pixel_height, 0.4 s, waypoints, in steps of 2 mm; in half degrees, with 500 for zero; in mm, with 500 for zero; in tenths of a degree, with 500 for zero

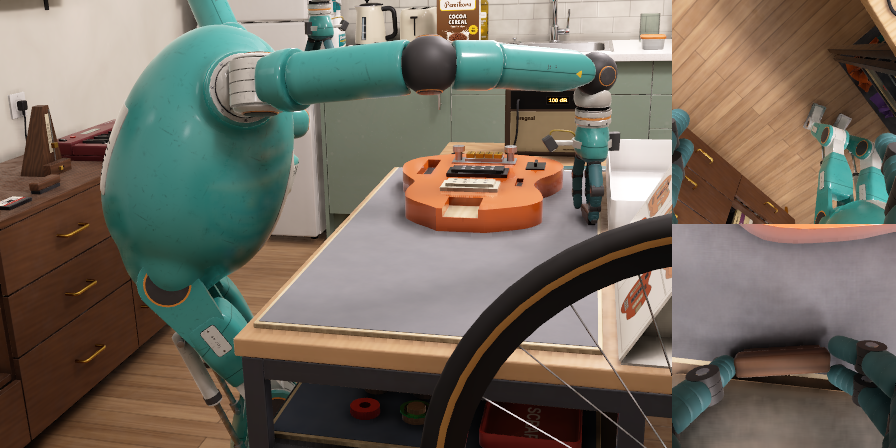R 428 430 1460, 0 100 3, 8 -3 100, 65, tips 0 -43 145, 12 39 147, -12 39 147. L -46 269 2237, 0 100 0, 50 0 -87, 126, tips 0 75 145, 12 -74 147, -12 -74 147. Base. Camera 1324, -1 29 96, 100 4 0

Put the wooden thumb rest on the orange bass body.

R588205447500500500482t500517498i500488499m500488499 L322072528500500500500 B500500500
